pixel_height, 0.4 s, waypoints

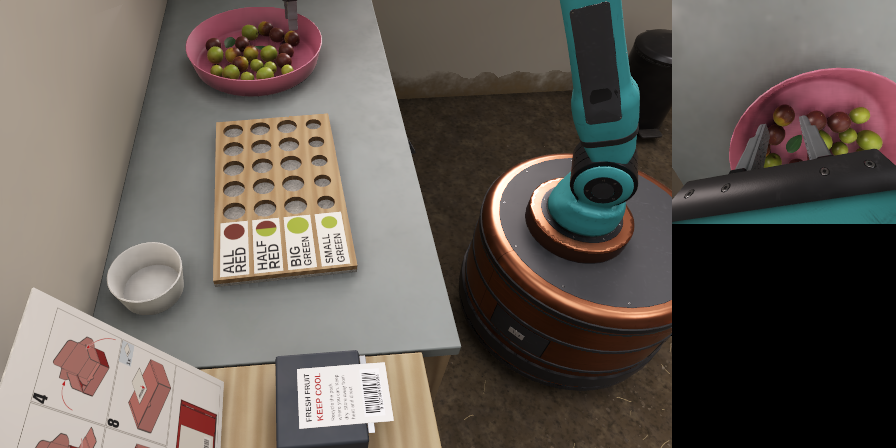R -103 648 1169, 1 100 0, 21 0 -98, 43. Camera 721, 0 77 64, 100 0 0

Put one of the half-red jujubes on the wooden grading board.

R291035029
